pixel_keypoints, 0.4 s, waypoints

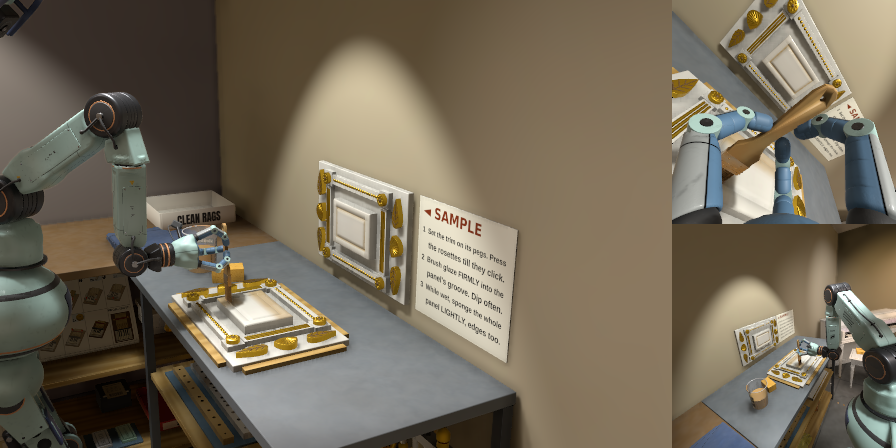R -280 62 1831, 87 -9 48, 47 -13 -88, 22, tips 0 -22 133, 12 14 131, -15 7 130. Base. Camera 755, 1 -96 -27

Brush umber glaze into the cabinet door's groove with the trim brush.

R349544495393536492396535499t500505497i502496500m503497498 B500500500
